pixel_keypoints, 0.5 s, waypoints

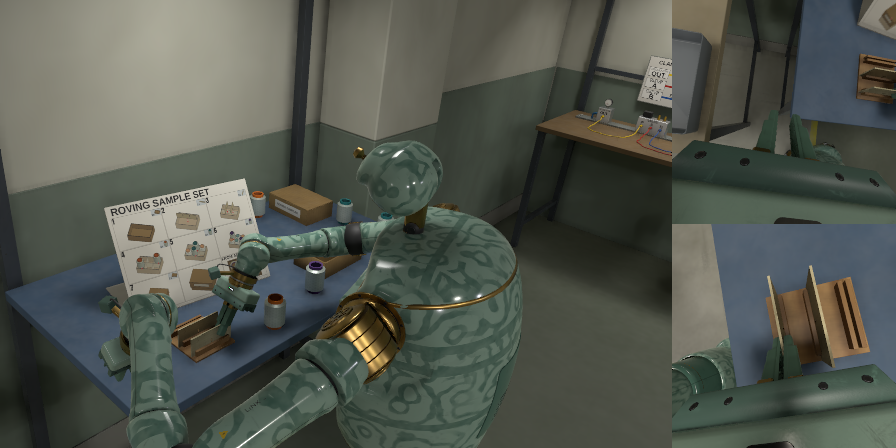R -284 259 1450, -41 91 3, -75 -35 56, 2. L -395 277 1112, -42 59 69, 71 -25 66, 18. Base. Camera 937, 9 -89 -44

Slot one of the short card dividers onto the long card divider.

R413542489394610493390606491 L303674500 B500500500
